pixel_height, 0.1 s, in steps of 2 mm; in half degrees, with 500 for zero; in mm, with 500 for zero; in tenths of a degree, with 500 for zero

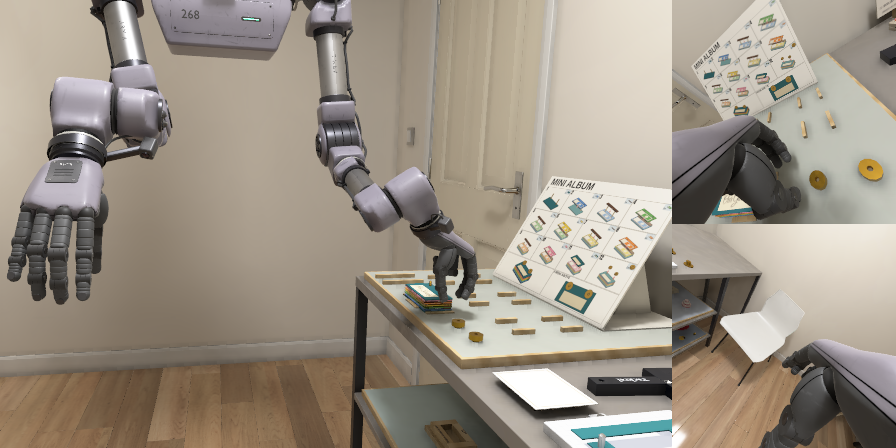R -287 162 602, 0 100 0, 23 0 -97, 96, tips 15 -12 123, 26 105 124, 5 106 125, -16 106 122, -40 102 103. L 232 278 983, 1 100 0, -84 0 -54, 33, tips 15 -23 124, 23 -70 125, 5 -72 125, -11 -40 65, -27 -37 59. Base. Camera 1154, 0 15 99, 100 -3 0

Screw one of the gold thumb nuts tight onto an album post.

R083275496500500500500 L458301433500482500501t500501500i500498500m500499500r500500502l500501501 B500500500
